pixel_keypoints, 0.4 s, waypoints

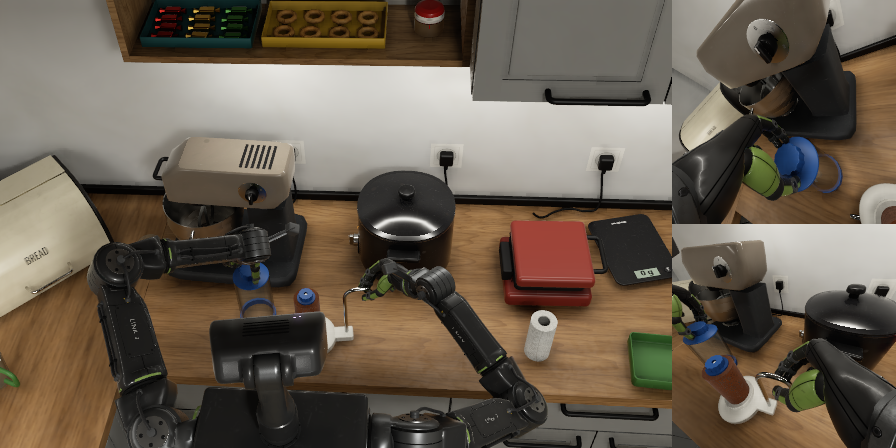R 69 154 1839, -61 56 56, -6 -74 67, 10, tips 15 34 124, 23 60 126, 6 59 125, -10 40 66, -21 39 60. L -204 107 1883, 4 68 73, 51 62 -60, 52, tips 15 -13 124, 24 -80 125, 6 -80 125, -10 -42 58, -22 -41 53. Camera 1637, -4 -67 -74

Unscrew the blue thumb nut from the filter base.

R563558499530609499528589501t500500500i501500500m500499500r500500500l500500500 L406514499418580500406553498t500499500i500500500m500501500r500501505l501502505
